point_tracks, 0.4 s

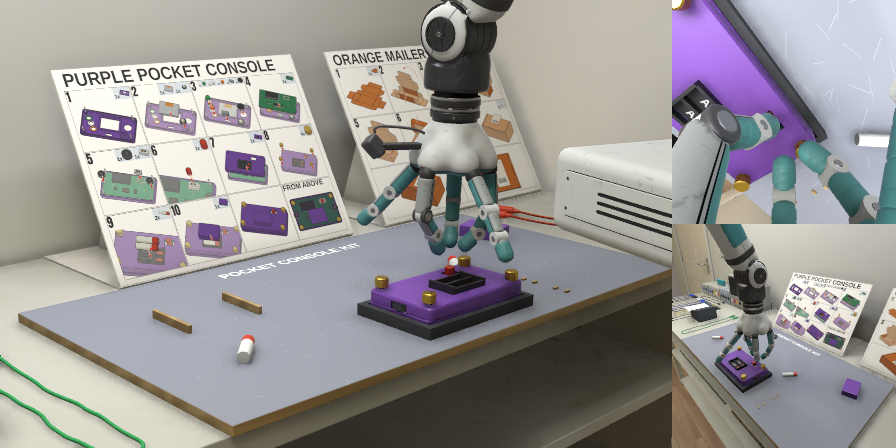R 139 20 1307, -2 97 25, 72 -16 68, 22, tips 0 -19 147, 111 -36 131, 11 15 147, -11 15 147, -112 -36 130. Base. Camera 424, 2 -97 -25
0: (452.7, 142.5, 1.277)
1: (437.0, 242.0, 1.293)
2: (459.2, 236.1, 1.321)
3: (0.000, -0.019, 0.147)
4: (0.111, -0.036, 0.131)
5: (0.011, 0.015, 0.147)
6: (-0.011, 0.015, 0.147)
7: (-0.112, -0.036, 0.130)
base: (0.000, 0.000, 0.000)

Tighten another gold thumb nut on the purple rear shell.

0: (441.8, 144.9, 1.263)
1: (440.0, 247.1, 1.273)
2: (433.6, 237.7, 1.314)
4: (0.113, -0.036, 0.129)
6: (-0.011, 0.016, 0.147)
7: (-0.112, -0.036, 0.129)
